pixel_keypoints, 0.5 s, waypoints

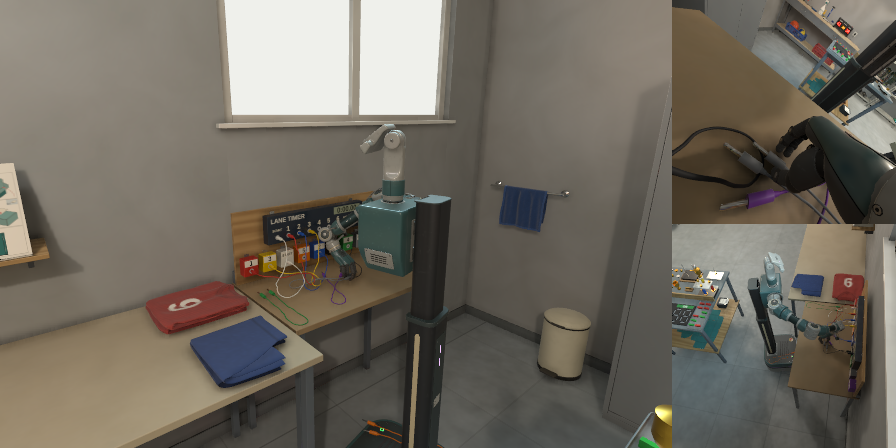R 57 247 1893, 8 94 33, 72 18 -67, 22, tips 15 28 125, 23 65 126, 6 65 125, -10 40 66, -22 39 59. Base. Camera 1556, 0 -96 -26

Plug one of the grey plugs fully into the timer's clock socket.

R508545497509577497513579502t500502499i500499500m500499500r500500500l501500501
